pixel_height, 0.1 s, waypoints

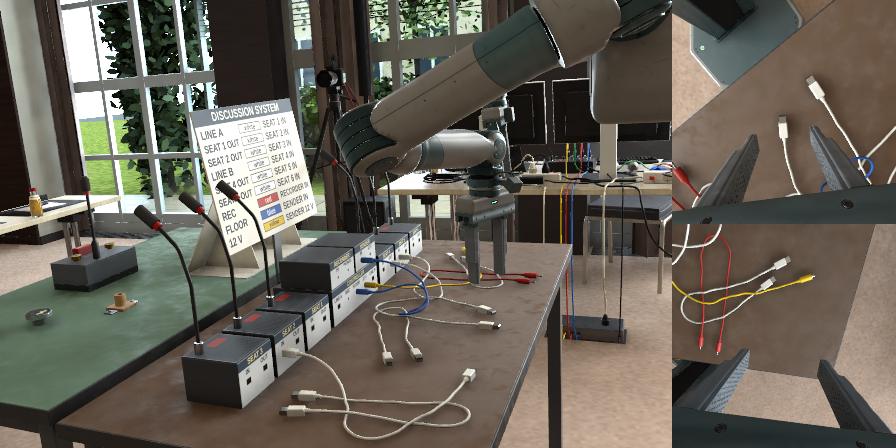R 417 278 1783, 9 99 -4, 40 0 92, 90. L 281 425 1362, 0 100 0, -80 0 -60, 67. Base. Camera 516, -2 21 98, 100 8 0

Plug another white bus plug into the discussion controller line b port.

R502169237500500500500 L486274087500500500500 B500500500
